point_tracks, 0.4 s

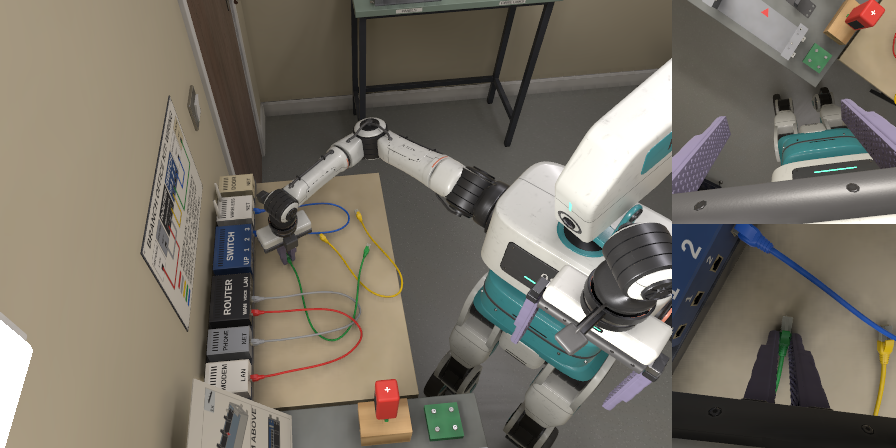R -130 90 1403, -2 51 86, 87 -41 27, 12. L 314 194 716, 4 61 79, -73 -53 44, 128. Base. Camera 2075, -4 -61 -79
0: (283.9, 234.7, 1.300)
1: (281.4, 259.1, 1.399)
2: (292.1, 253.9, 1.407)
10: (594.0, 324.1, 0.621)
11: (515.7, 330.5, 0.749)
12: (614.9, 400.2, 0.684)
base: (0.000, 0.000, 0.000)

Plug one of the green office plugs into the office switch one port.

0: (283.4, 229.8, 1.284)
1: (282.2, 254.1, 1.384)
2: (288.6, 250.3, 1.391)
10: (593.8, 324.0, 0.621)
11: (515.5, 330.3, 0.749)
12: (614.6, 400.1, 0.684)
